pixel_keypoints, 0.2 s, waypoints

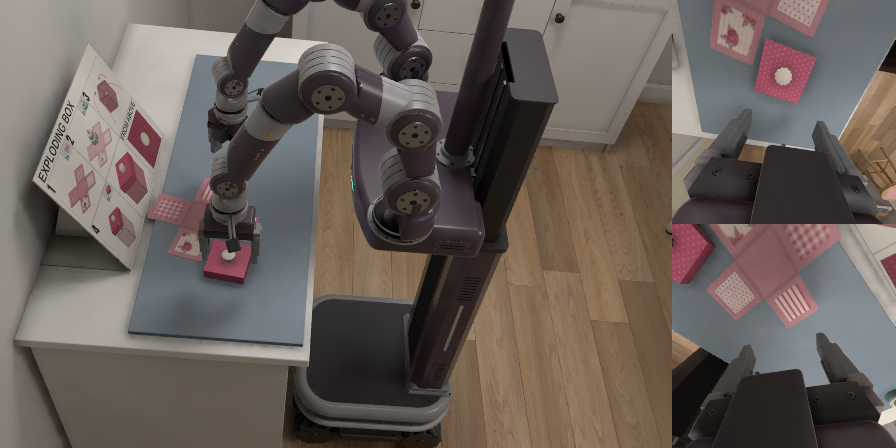R -231 -151 1672, -8 65 76, -78 -51 35, 88. L -211 59 1501, -9 66 75, 100 7 6, 88. Base. Camera 1315, 9 -64 -76

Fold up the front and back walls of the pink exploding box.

R393338506413414508375384504 L380468515406533512358520518 B500500500
